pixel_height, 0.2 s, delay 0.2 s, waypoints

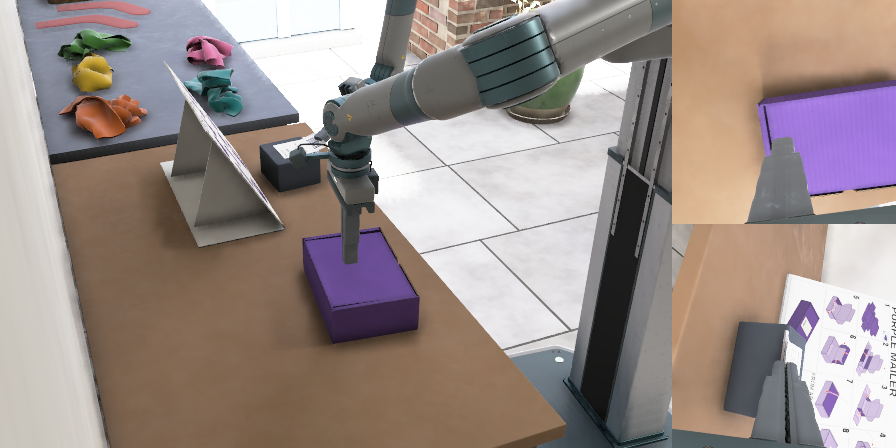R -46 873 1824, -65 33 -69, -32 -94 -15, 1. L 15 796 1196, 0 100 0, -25 0 97, 0. Base. Camera 959, -1 52 85, 100 1 0

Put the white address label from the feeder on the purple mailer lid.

R325120129501501497499 L348255162501501500500 B500500500
